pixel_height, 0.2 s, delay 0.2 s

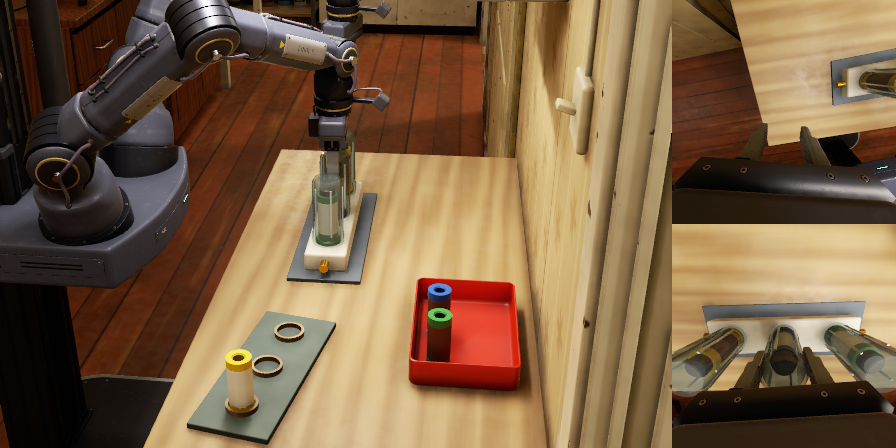R -12 709 1587, 0 100 0, -6 0 -100, 54. L 8 628 1916, 0 100 0, -38 0 -92, 46. Base. Camera 839, -1 46 89, 100 1 0

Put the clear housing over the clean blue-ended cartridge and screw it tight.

R334173128499605500490 L343074211 B500500500
